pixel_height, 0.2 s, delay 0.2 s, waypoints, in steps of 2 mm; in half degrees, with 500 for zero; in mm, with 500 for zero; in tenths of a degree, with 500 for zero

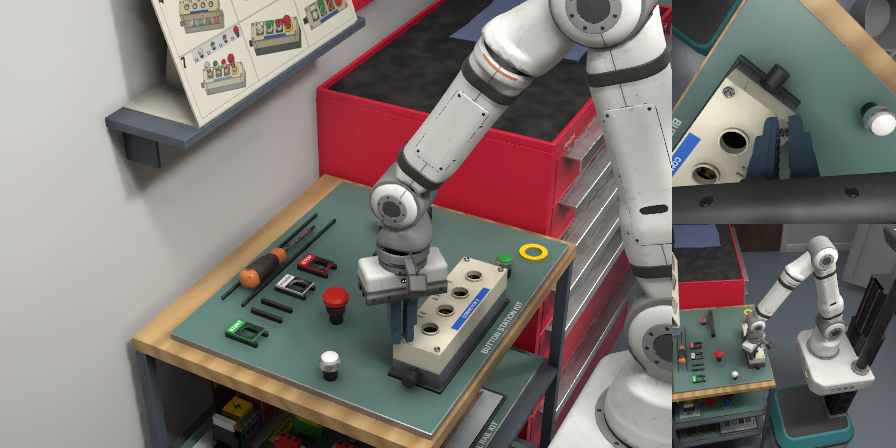R 64 909 1130, 0 100 1, -97 0 -23, 7. Base. Camera 1799, -2 54 84, 100 3 0

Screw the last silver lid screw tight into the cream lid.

R399332445500551501493 B500500500
